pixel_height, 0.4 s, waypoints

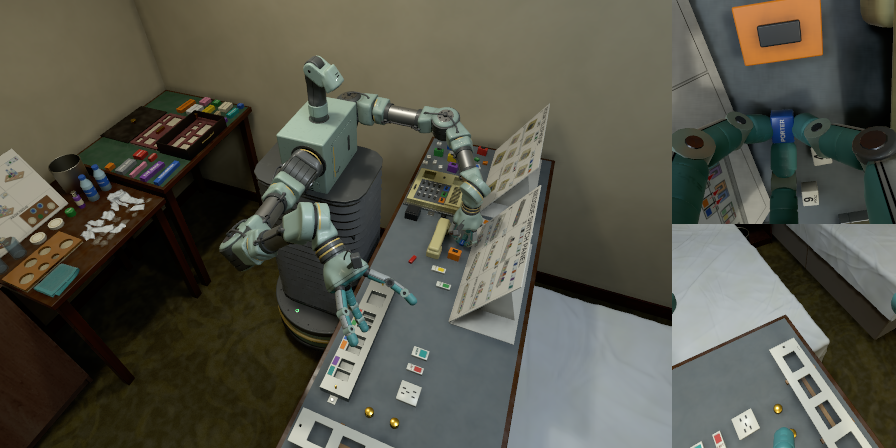R 36 745 457, 51 49 -71, -84 44 -31, 142, tips 0 -82 147, 71 41 147, -71 41 147. L 384 1154 1024, 0 100 0, -99 0 13, 10, tips 0 14 147, 12 -9 147, -8 -5 145. Base. Camera 1182, -4 71 70, 100 6 0

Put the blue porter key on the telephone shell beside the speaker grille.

R374320436t500500500m500500500 L448224088500502500490t500495497i494507496m504502498 B500500500
